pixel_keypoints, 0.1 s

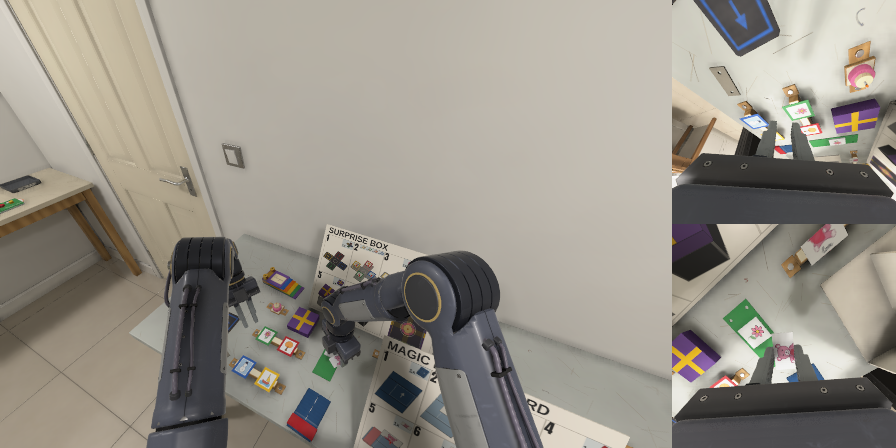R 12 362 751, 0 80 60, 53 51 -68, 28. L -259 292 829, 30 94 17, 82 -35 45, 20. Base. Camera 818, 0 -79 -61

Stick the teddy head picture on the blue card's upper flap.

R484686448480713447491729460 L399589500 B500500500
